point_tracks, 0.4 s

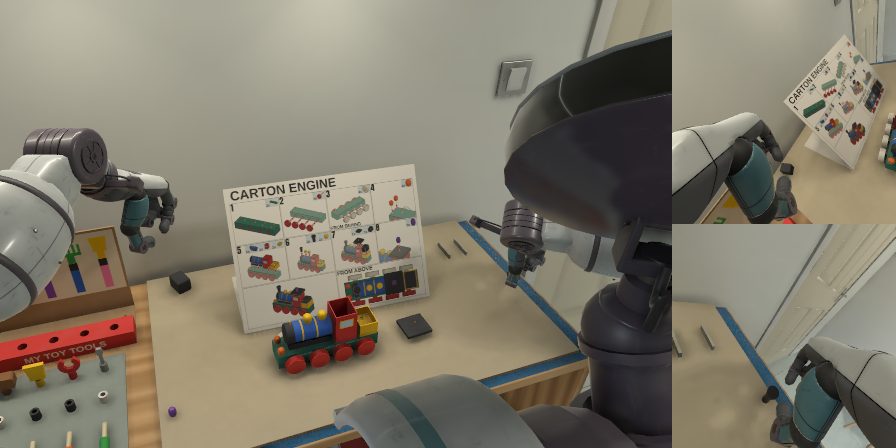R 426 120 1224, 3 81 59, 67 -46 59, 18, tips 24 31 133, 25 85 135, 9 55 92. L -326 28 968, 4 84 55, -24 54 -81, 15, tips 24 -34 133, 26 -83 135, 9 -54 92. Base. Camera 822, 2 -83 -56
0: (530.1, 233.7, 1.153)
1: (516.6, 279.5, 1.212)
2: (524.3, 270.9, 1.235)
3: (0.024, 0.031, 0.133)
4: (0.025, 0.085, 0.135)
5: (0.009, 0.055, 0.092)
10: (139.6, 180.3, 0.902)
11: (150.6, 243.8, 0.954)
12: (160.3, 233.0, 0.982)
13: (0.024, -0.034, 0.133)
14: (0.026, -0.083, 0.135)
15: (0.009, -0.054, 0.092)
base: (0.000, 0.000, 0.000)

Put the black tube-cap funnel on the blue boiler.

0: (523.0, 239.4, 1.170)
1: (509.6, 284.0, 1.231)
2: (517.2, 275.5, 1.253)
3: (0.024, 0.030, 0.133)
10: (139.6, 180.3, 0.902)
11: (150.6, 243.8, 0.954)
12: (160.3, 233.1, 0.982)
13: (0.024, -0.033, 0.134)
